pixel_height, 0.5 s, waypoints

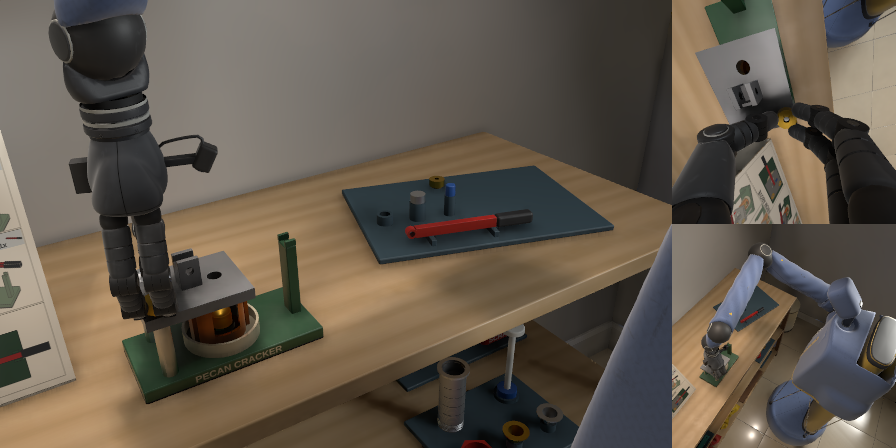R -208 358 553, 0 100 0, 20 0 -98, 14, tips 0 -19 175, 15 19 178, -15 17 177. Camera 481, -2 46 89, 100 4 0

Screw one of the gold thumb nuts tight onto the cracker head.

R152290123500505500486t500514494i500488496m500490497
